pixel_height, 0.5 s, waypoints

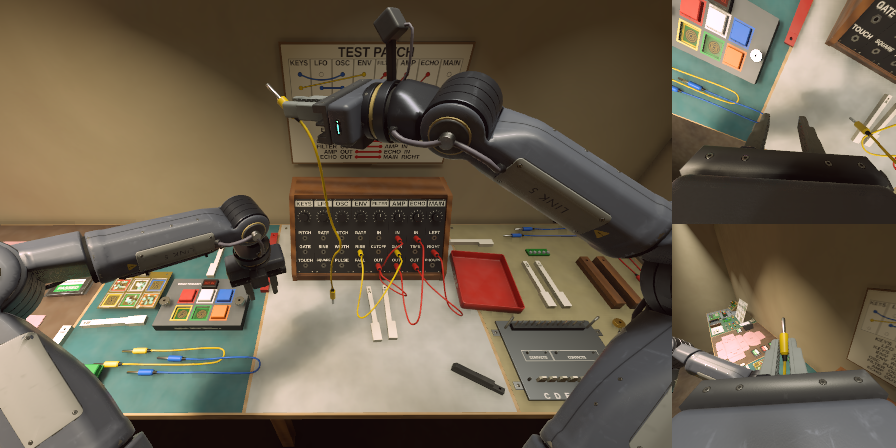R -55 164 428, -83 16 54, 54 0 84, 12. L -164 566 403, -3 100 6, 93 0 35, 40. Base. Head 0 42. Camera 745, 0 67 74, 100 0 0

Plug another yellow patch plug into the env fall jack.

R305125582501497502488 L280300157474467486523 B500500500 E499500
